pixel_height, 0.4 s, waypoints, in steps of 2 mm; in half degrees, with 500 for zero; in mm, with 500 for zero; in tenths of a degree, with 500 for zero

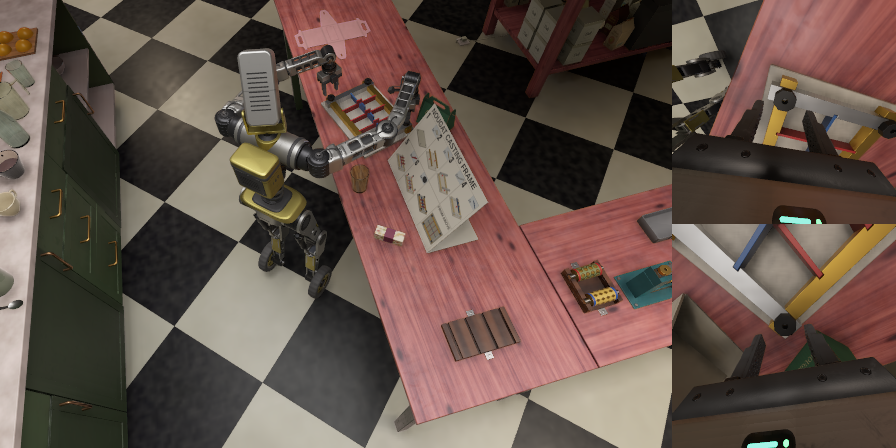R 277 1495 1418, 0 100 0, 4 0 100, 56. L -79 1496 1592, 0 100 0, 82 0 57, 56. Base. Camera 2547, -3 87 49, 100 3 0

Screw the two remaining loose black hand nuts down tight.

R406114524500440500500 L330090523 B500500500
